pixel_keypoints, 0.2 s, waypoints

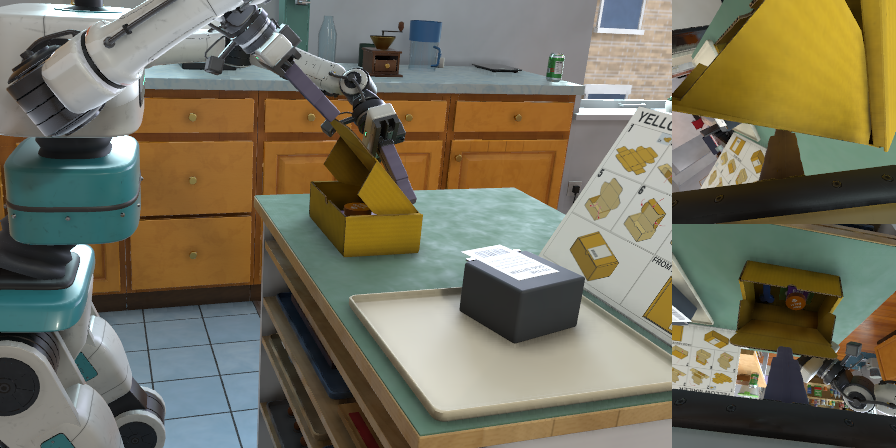R -11 -189 1220, 65 62 44, -31 -32 90, 0. L 130 -48 1304, 33 85 -42, -7 46 88, 0. Base. Camera 433, 6 -95 -32

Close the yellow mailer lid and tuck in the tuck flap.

R444265502493341502490338502 L546380499568464501571454498 B500500500
